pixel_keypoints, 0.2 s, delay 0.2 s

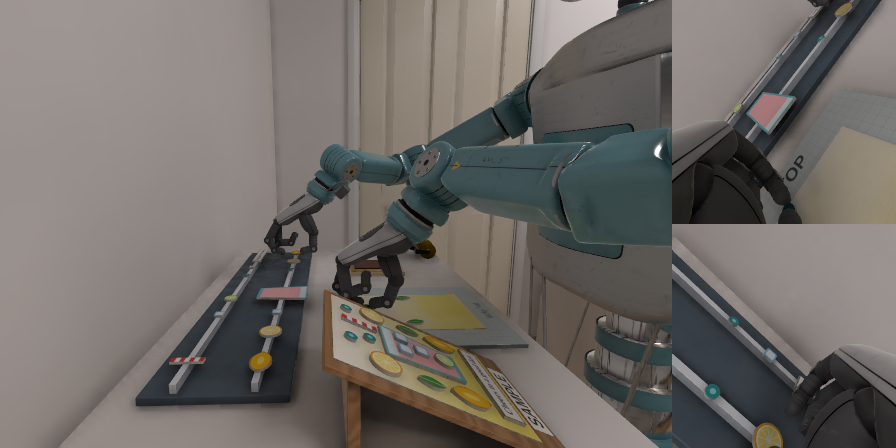R -93 69 776, 1 99 17, -100 1 -2, 17, tips 17 24 107, 17 70 107, 6 43 74. L 42 126 526, 1 98 18, 96 4 -27, 1, tips 18 -34 107, 19 -56 108, 6 -44 63. Base. Camera 234, -1 -98 -17

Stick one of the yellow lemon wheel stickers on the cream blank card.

R456474503467556503447557503t500500500i499500500m500500500 L527521506532641507520639504t500494497i501506497m500500500 B500500500
